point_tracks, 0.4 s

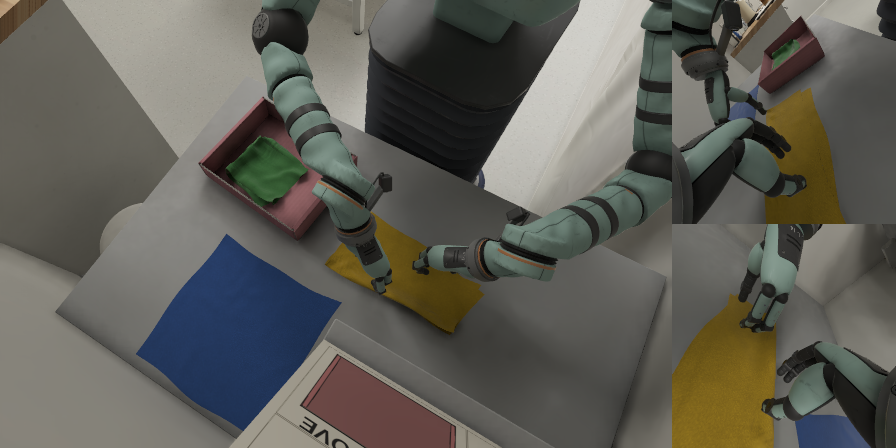R 66 79 762, 0 29 96, 45 86 -26, 34, tips 13 16 105, 18 63 105, 3 63 105. L 186 78 759, 10 36 93, 98 12 -15, 35, tips 13 -16 105, 18 -63 105, 4 -63 106. Base. Camera 1598, -3 -36 -93
0: (378.1, 252.4, 0.647)
1: (364.8, 254.0, 0.769)
2: (379.1, 280.8, 0.755)
3: (0.013, 0.016, 0.105)
4: (0.018, 0.063, 0.105)
5: (0.003, 0.063, 0.105)
10: (448.9, 245.9, 0.648)
11: (454.8, 269.0, 0.755)
12: (423.5, 264.9, 0.764)
13: (0.013, -0.016, 0.105)
14: (0.018, -0.063, 0.105)
15: (0.004, -0.063, 0.106)
base: (0.000, 0.000, 0.000)

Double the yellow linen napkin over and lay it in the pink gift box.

0: (389.6, 256.7, 0.649)
1: (373.0, 262.5, 0.769)
2: (392.6, 286.3, 0.754)
4: (0.017, 0.063, 0.105)
5: (0.003, 0.062, 0.105)
10: (441.6, 234.0, 0.660)
11: (444.8, 261.9, 0.766)
12: (415.6, 251.7, 0.776)
13: (0.013, -0.015, 0.104)
14: (0.018, -0.062, 0.105)
15: (0.004, -0.063, 0.105)
